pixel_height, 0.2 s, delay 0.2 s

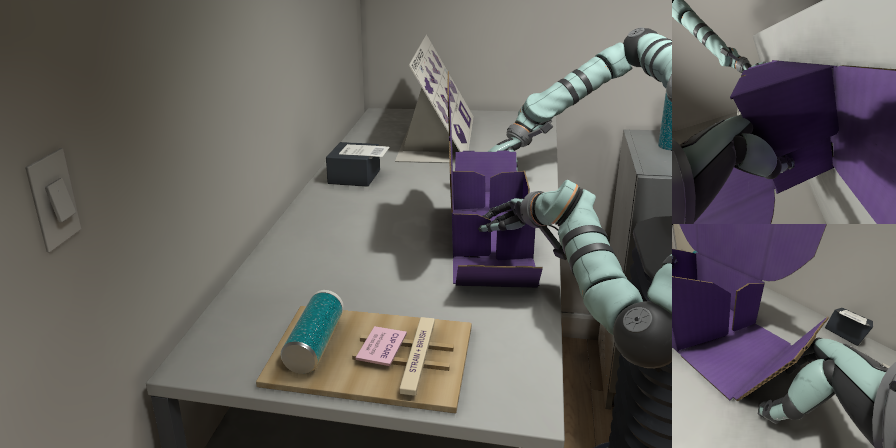R 359 648 1593, -6 88 -47, -100 -8 -2, 52, tips 12 7 104, 17 71 105, 3 72 106. L 257 598 1238, -81 54 24, -23 7 -97, 0, tips 9 -37 103, 18 -45 105, 3 -46 106. Base. Camera 666, -2 42 91, 100 5 0

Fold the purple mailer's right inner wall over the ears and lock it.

R498178030500495502501t500501500i501500500m500500500 L484230063499500502500t506470482i498520488m501514491 B500500500
